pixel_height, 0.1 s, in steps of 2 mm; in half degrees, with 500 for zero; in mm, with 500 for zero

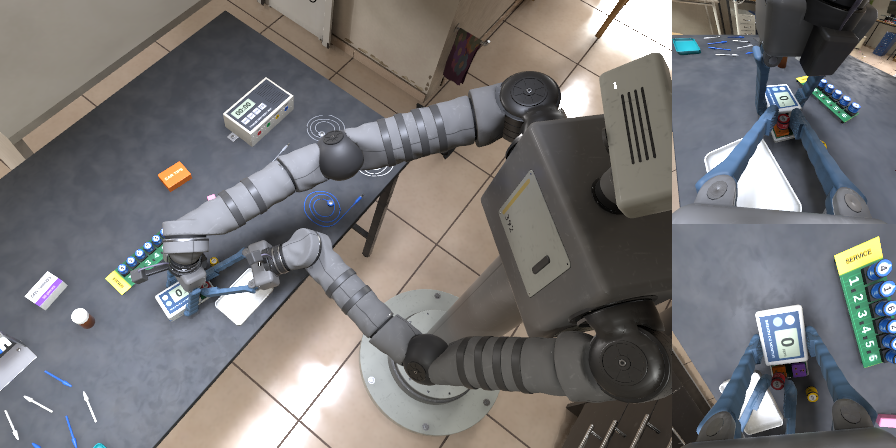R -263 1155 370, -19 97 -15, -61 0 79, 64. L -206 1131 390, -91 36 -22, -23 0 97, 18. Camera 1981, 7 90 44, 100 -7 0

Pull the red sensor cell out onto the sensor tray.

R182295410500500500489 L206282429500500500482
